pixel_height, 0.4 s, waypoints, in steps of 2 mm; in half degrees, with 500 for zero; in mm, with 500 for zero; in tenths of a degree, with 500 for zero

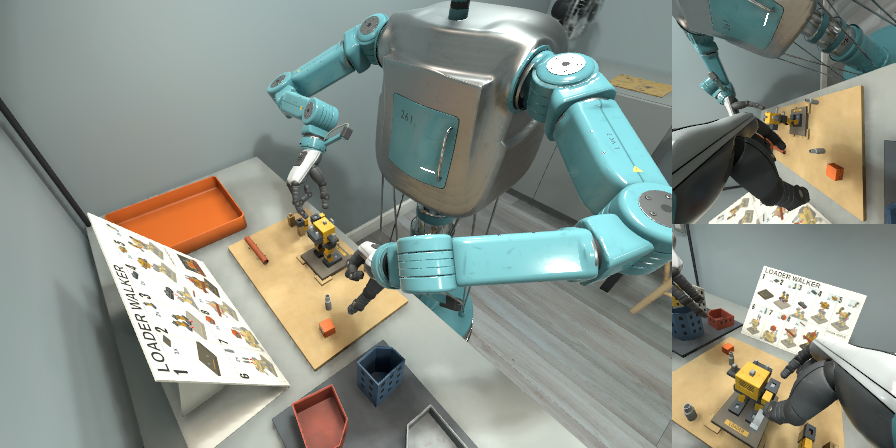R -74 512 619, 27 89 -36, -79 -1 -62, 27, tips 15 18 124, 14 76 125, 7 44 65. L 7 494 368, -50 87 -3, 5 -1 -100, 42, tips 15 -7 124, 15 -85 125, 7 -43 74. Base. Camera 1465, -3 67 74, 100 4 0

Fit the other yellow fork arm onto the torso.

R300203461498503505511t500492500i501508500m500500508 L351288486500500500501t500500500i500500500m500500500 B500500500
